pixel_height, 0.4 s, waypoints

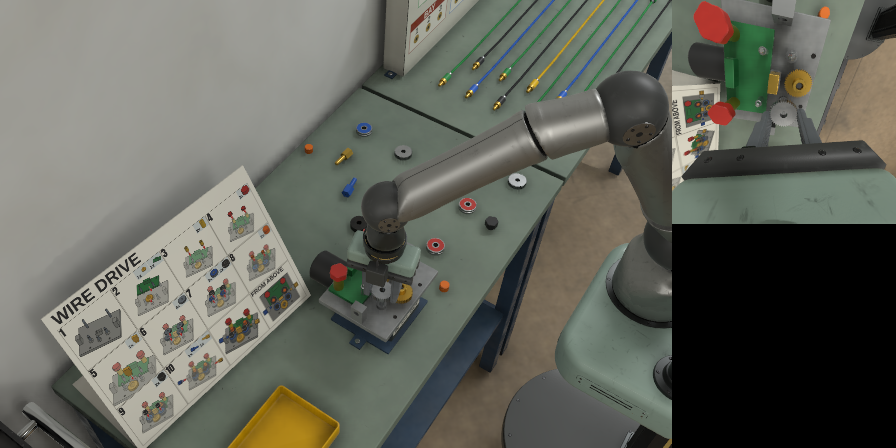R 67 1106 748, 0 100 0, 94 0 -35, 36. Base. Camera 1249, -1 78 63, 100 1 0

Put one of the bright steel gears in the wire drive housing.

R381290141500500500490 B500500500
